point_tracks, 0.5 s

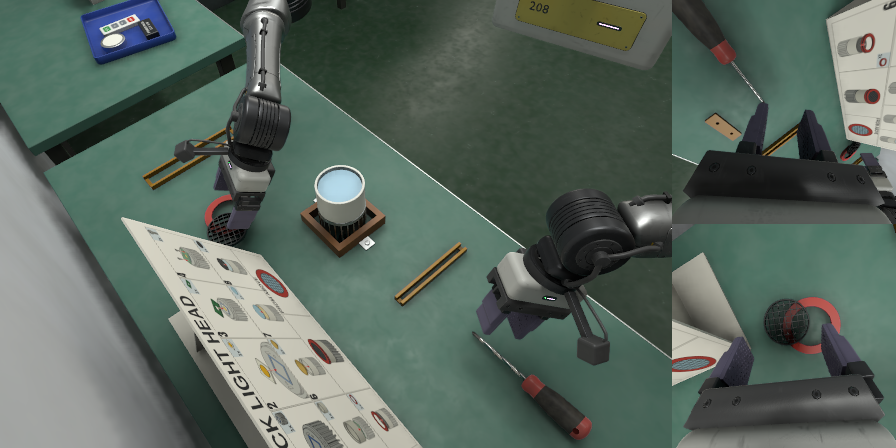R -184 -38 812, -40 67 62, -39 -74 55, 84. L 225 130 618, -30 70 65, -95 -19 -25, 38. Base. Camera 1537, -7 -57 -82
0: (250.8, 149.4, 0.738)
1: (239.4, 223.5, 0.784)
2: (223.7, 181.5, 0.841)
10: (556.8, 261.9, 0.541)
11: (483.0, 316.4, 0.611)
12: (520.3, 322.3, 0.625)
base: (0.000, 0.000, 0.000)

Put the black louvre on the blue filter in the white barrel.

0: (247.4, 157.2, 0.742)
1: (233.7, 229.0, 0.791)
2: (222.0, 185.4, 0.848)
10: (556.7, 262.0, 0.541)
11: (482.8, 316.4, 0.611)
12: (520.1, 322.2, 0.626)
